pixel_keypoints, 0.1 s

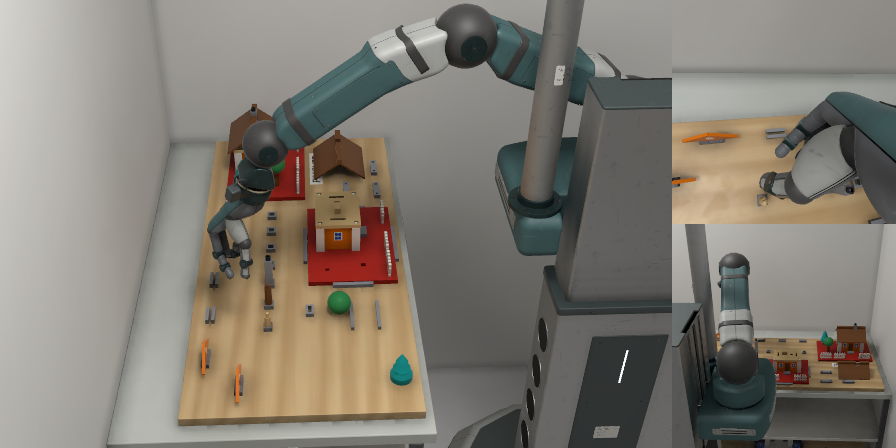R -170 80 1534, 18 97 15, -75 4 66, 11, tips 15 28 124, 15 65 126, 6 44 74. Base. Camera 1118, -1 -81 -59

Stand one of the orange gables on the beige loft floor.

R374486474395587485378587480t500500500i500500500m500500500
